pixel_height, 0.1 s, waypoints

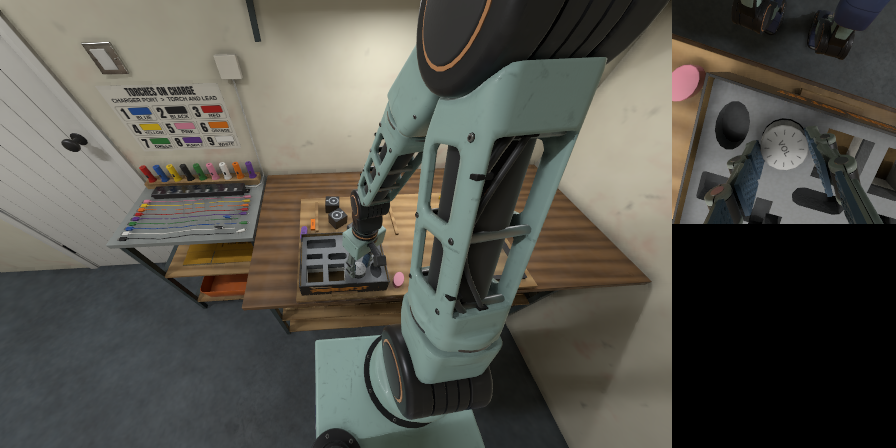R 71 618 329, 0 100 0, -80 0 -60, 46. Base. Camera 724, 0 78 63, 100 0 0

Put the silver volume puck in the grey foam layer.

R358266101500499500492 B500500500
